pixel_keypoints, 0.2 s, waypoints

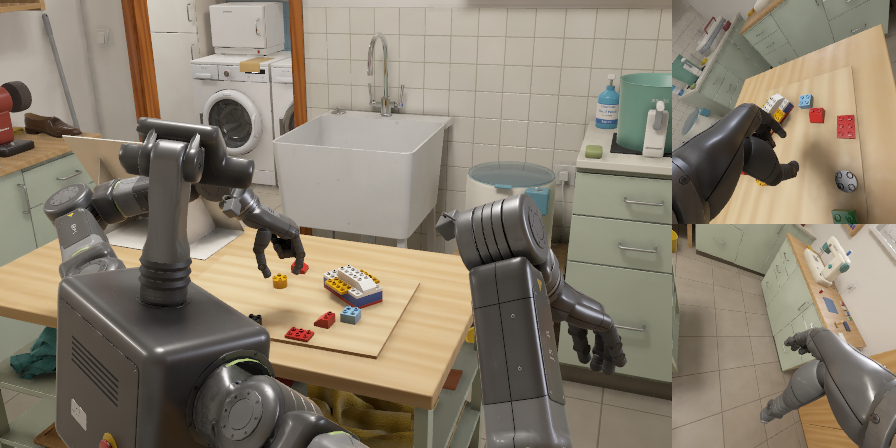R 246 167 804, 2 93 37, 87 -20 45, 96, tips 15 -12 123, 21 106 124, 4 106 125, -13 107 122, -28 104 102. L -106 90 1376, 4 93 37, -98 10 -16, 25, tips 15 -19 124, 15 -75 126, 7 -43 74, -10 -40 65, -21 -39 59. Base. Camera 687, -3 -93 -36

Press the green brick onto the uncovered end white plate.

R723576499 L390508489383596491408594487t500500500i500501500m500500500r500499500l500500500 B500500500
